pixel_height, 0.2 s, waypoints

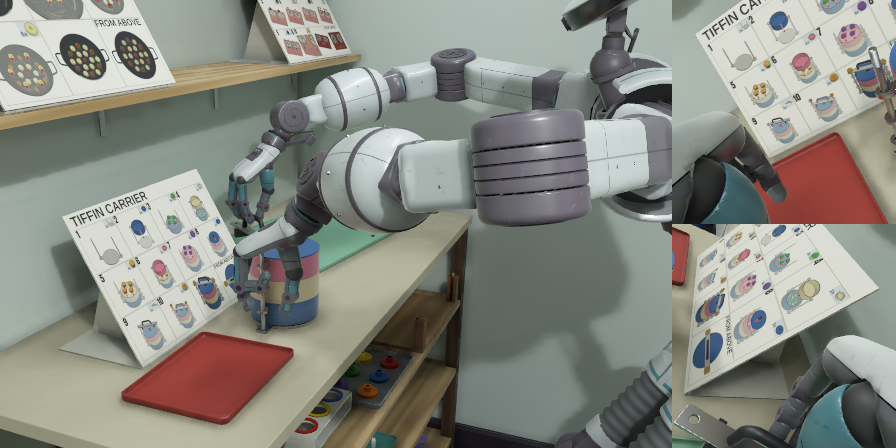R -193 498 1692, 0 100 1, -82 1 -57, 7, tips 21 42 153, 29 69 154, 5 70 154. L -114 500 1165, 0 100 -1, 97 0 -24, 28, tips 21 -25 153, 22 -91 155, 9 -54 93. Base. Camera 635, 0 29 96, 100 -1 0

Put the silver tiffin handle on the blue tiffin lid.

R262208156499519500493t501511497i501493498m500497498 L265301136500499500501t500500500i500500500m500500500 B500500500
